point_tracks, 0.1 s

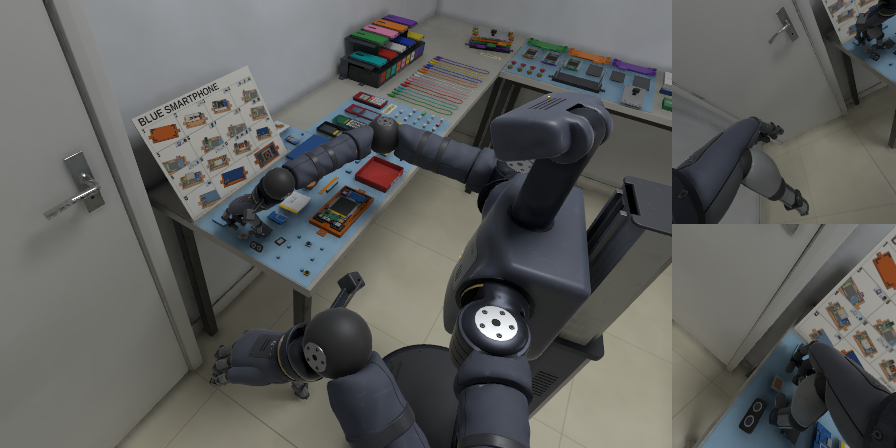R -244 24 1080, -6 72 69, -92 -31 24, 20, tips 17 22 106, 17 71 108, 6 44 74, -10 40 66, -22 39 60. L -102 224 597, -6 72 69, 93 30 -23, 96, tips 15 12 123, 21 -106 124, 4 -106 125, -13 -107 122, -28 -104 102. Base. Camera 800, 7 -72 -69
0: (238.6, 197.5, 0.997)
1: (249.7, 234.4, 1.075)
2: (236.6, 229.6, 1.085)
3: (0.017, 0.022, 0.106)
4: (0.017, 0.071, 0.108)
5: (0.006, 0.044, 0.074)
6: (-0.010, 0.040, 0.066)
7: (-0.022, 0.039, 0.060)
10: (260.5, 331.8, 0.514)
11: (301.4, 390.9, 0.584)
12: (231.4, 360.2, 0.610)
13: (0.015, 0.012, 0.123)
14: (0.021, -0.106, 0.124)
15: (0.004, -0.106, 0.125)
16: (-0.013, -0.107, 0.122)
17: (-0.028, -0.104, 0.102)
base: (0.000, 0.000, 0.000)

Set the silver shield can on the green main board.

0: (238.5, 199.2, 1.000)
1: (249.3, 235.8, 1.079)
2: (236.5, 230.9, 1.088)
4: (0.017, 0.072, 0.107)
7: (-0.021, 0.039, 0.060)
10: (260.6, 331.5, 0.514)
11: (301.4, 390.6, 0.584)
12: (231.5, 359.9, 0.610)
